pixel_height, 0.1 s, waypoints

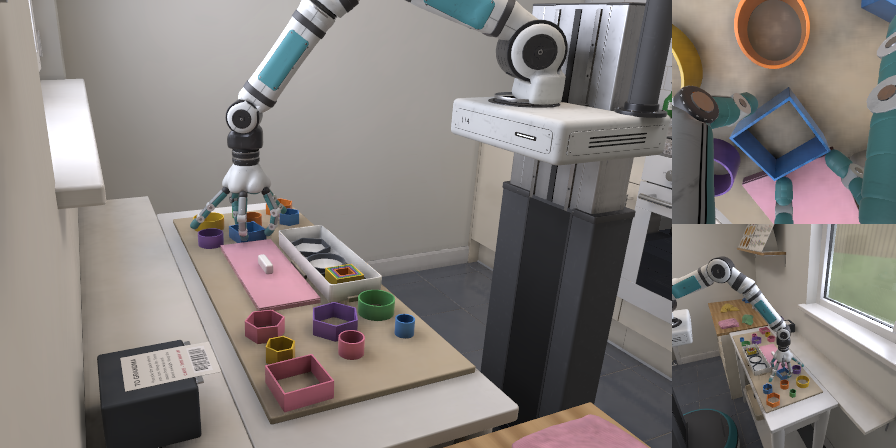R -189 452 1230, 0 100 0, 56 0 -83, 82, tips 0 -49 147, 110 -35 132, 29 40 147, -29 40 147, -113 -37 129. Base. Camera 496, 1 34 94, 100 -2 0

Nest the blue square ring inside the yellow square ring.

R247226044499501501501t500500500i503499497m500500500r500500500l500501501 B500500500
